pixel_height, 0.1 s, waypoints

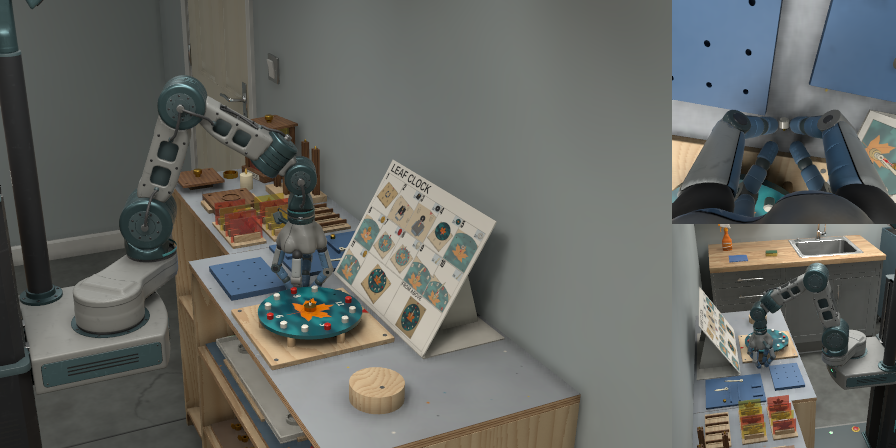R -76 863 1763, 0 100 0, 99 0 -17, 30, tips 0 -24 157, 24 0 157, 0 24 157, -25 0 157. Base. Camera 871, 0 38 93, 100 0 0

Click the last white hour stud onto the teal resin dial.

R301284008500500500492t500503501i496500501m500496501r504500501 B500500500
